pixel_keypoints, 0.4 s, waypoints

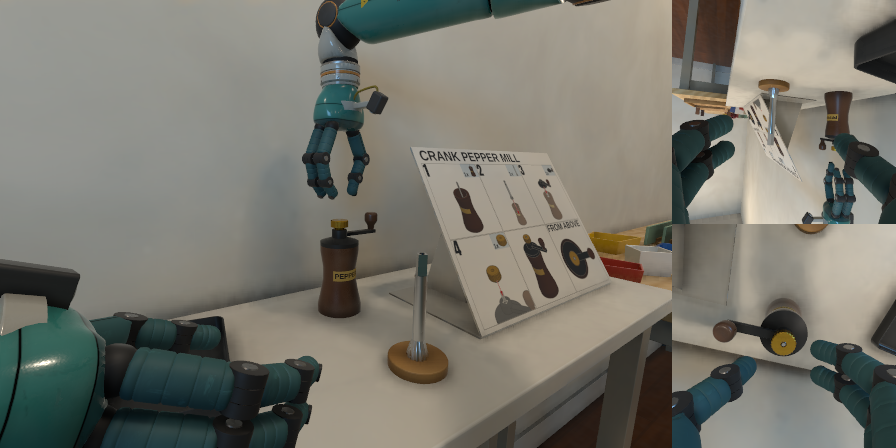R 6 -58 504, 0 99 17, -67 12 -73, 43, tips 0 -31 145, 12 29 147, -12 29 147. L -62 88 207, 57 28 77, -78 -10 62, 80, tips 0 49 146, 12 -48 147, -12 -48 147. Base. Camera 230, 0 -99 -17

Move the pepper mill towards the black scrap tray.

R503367518510480500494484536t500514498i500487499m500487499 L140728499362666506460755492t500500500i500500500m500500500 B500500500
